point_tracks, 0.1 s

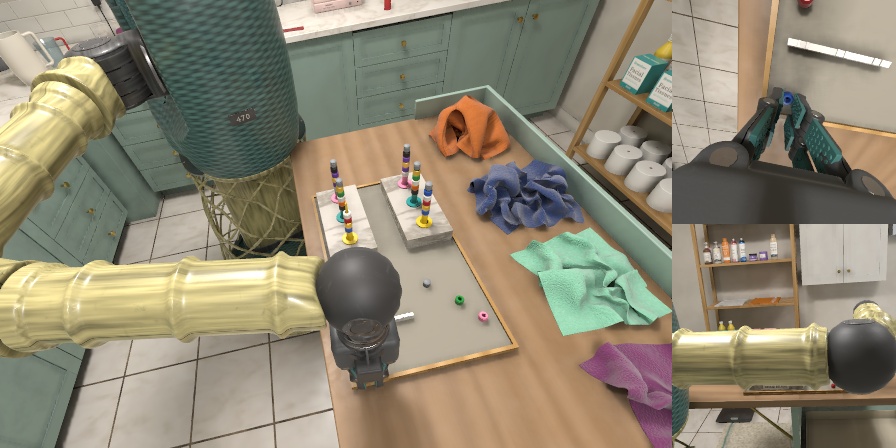R 48 219 510, 11 66 74, 99 -15 -2, 13. Camera 1383, -11 -66 -75
0: (362.7, 334.1, 0.420)
1: (356.0, 368.0, 0.510)
2: (377.6, 365.0, 0.509)

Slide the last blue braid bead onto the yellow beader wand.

0: (361.0, 319.7, 0.412)
1: (358.7, 356.2, 0.502)
2: (372.1, 354.3, 0.501)
